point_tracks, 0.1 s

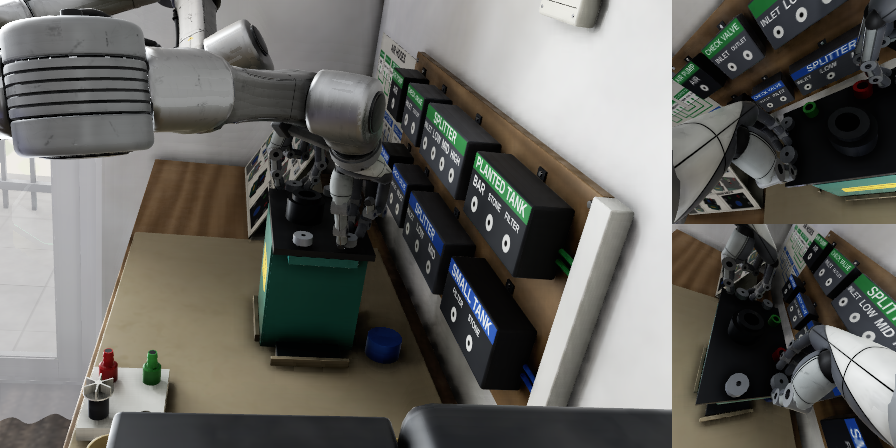R 18 12 956, -13 91 40, 42 -31 85, 30, tips 15 27 134, 25 73 135, 7 74 136, -11 44 71. L -70 -71 1117, -14 91 39, -90 5 -44, 30, tips 15 -27 135, 26 -73 136, 7 -74 135, -11 -43 71. Base. Camera 623, 14 -90 -40
0: (359.6, 151.4, 0.908)
1: (340.2, 237.3, 0.935)
2: (354.2, 226.0, 0.977)
3: (0.015, 0.027, 0.134)
4: (0.025, 0.073, 0.135)
5: (0.007, 0.074, 0.136)
6: (-0.011, 0.044, 0.071)
10: (301.4, 109.9, 1.070)
11: (278.8, 180.6, 1.106)
12: (306.6, 179.9, 1.128)
13: (0.015, -0.027, 0.135)
14: (0.026, -0.073, 0.136)
15: (0.007, -0.074, 0.135)
16: (-0.011, -0.043, 0.071)
base: (0.000, 0.000, 0.000)

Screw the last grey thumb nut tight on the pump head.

0: (360.6, 152.9, 0.907)
1: (347.4, 240.1, 0.932)
2: (347.9, 225.8, 0.977)
3: (0.015, 0.028, 0.134)
5: (0.007, 0.073, 0.135)
6: (-0.011, 0.043, 0.070)
10: (303.0, 110.3, 1.067)
11: (283.5, 183.0, 1.097)
12: (304.5, 177.8, 1.134)
13: (0.015, -0.028, 0.134)
